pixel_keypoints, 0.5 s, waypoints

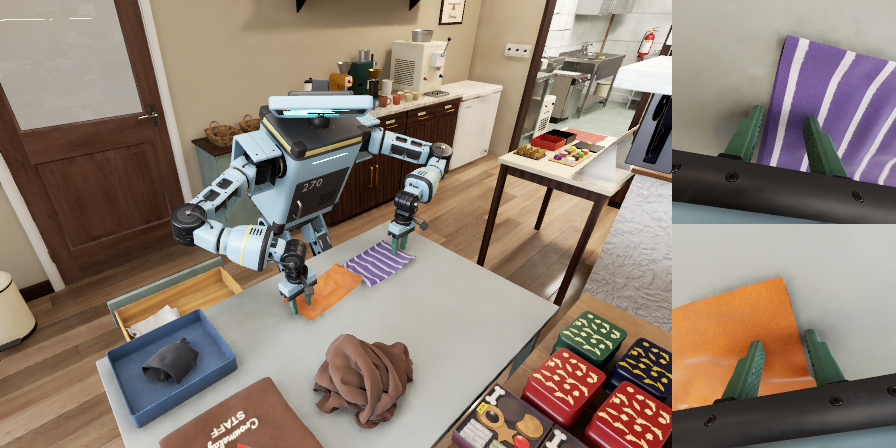R -110 261 1181, 5 83 56, -73 41 -54, 43. L 246 98 1456, -6 88 48, -72 29 -62, 43. Base. Camera 1649, 0 -86 -51

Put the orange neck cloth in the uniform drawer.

R461580502471615500459628505 L565498502557541504565534499
